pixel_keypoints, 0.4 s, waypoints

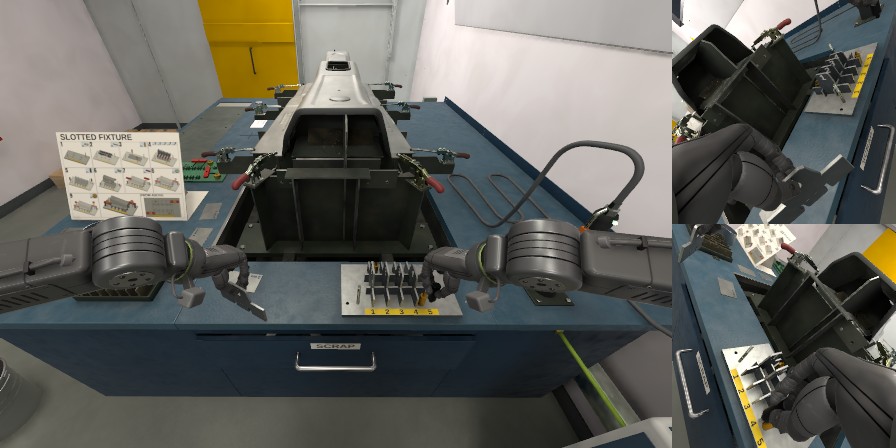R 180 121 470, -1 76 64, -50 -56 66, 5, tips 10 29 104, 19 42 103, 1 50 105, -8 36 47, -18 35 43. L -184 118 475, 1 76 65, -50 56 -66, 0, tips 14 -32 104, 19 -45 106, 6 -45 105, -8 -36 47, -18 -35 43. Base. Head 0 40. Camera 1334, 0 -76 -65

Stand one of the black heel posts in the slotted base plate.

R615527499600601503592591495t497514494i500499499m503486493r500499500l501499500 L382524498397598499405587499t503483493i498510495m499508496r500500500l500500500 B512411505 E501500
